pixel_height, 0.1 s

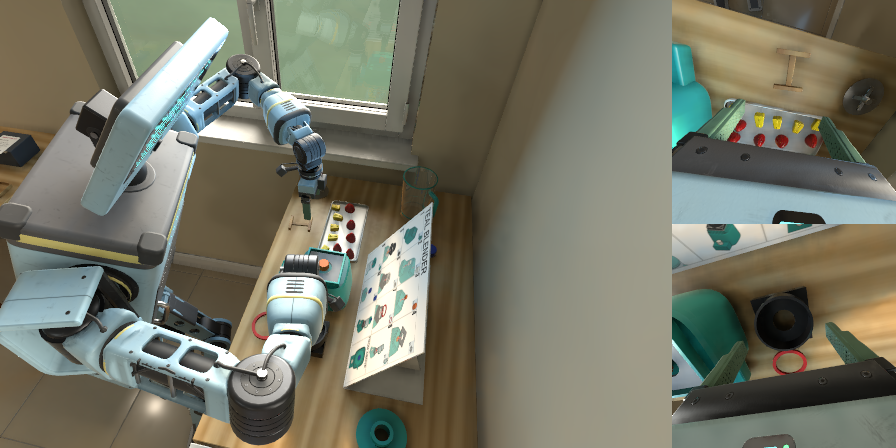R -63 911 511, 0 100 0, -19 0 -98, 110. L -64 893 907, 1 100 0, 20 0 98, 103. Base. Camera 1005, 1 74 68, 100 -1 0

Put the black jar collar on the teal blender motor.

R305319095500500500500 L311201111500500500500 B500500500
